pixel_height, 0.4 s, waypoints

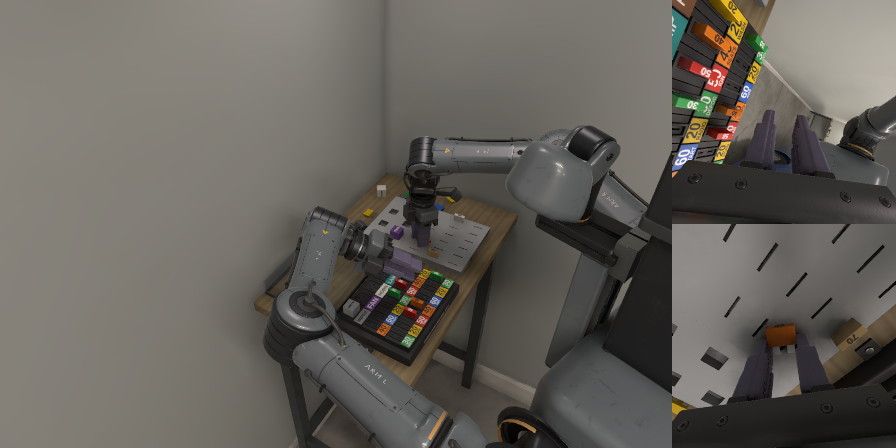R 166 915 1023, -1 100 -1, 29 0 -96, 28. L 116 803 794, 88 47 -11, 47 -88 -6, 22. Base. Camera 948, -4 64 77, 100 7 0

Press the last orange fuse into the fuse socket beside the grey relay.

R420232056500491501496 L411269144 B500500500
